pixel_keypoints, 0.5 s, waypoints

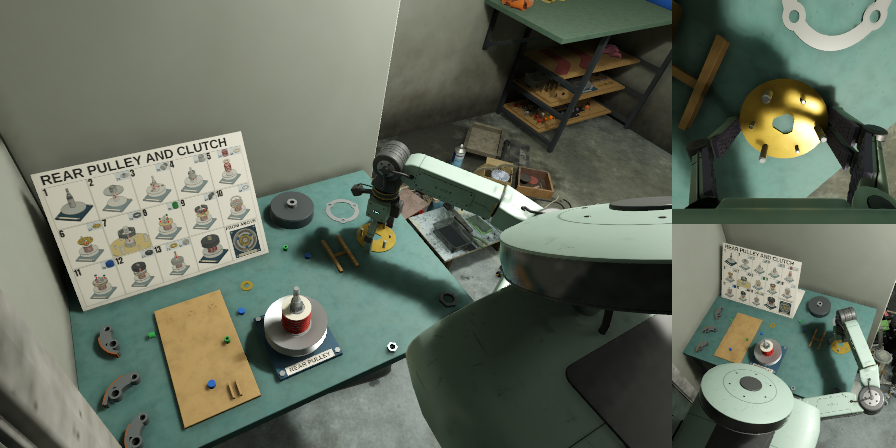R 107 31 1170, -7 70 71, 47 -60 64, 103. Base. Camera 1699, 7 -70 -71

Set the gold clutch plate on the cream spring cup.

R518468332501551341524503348
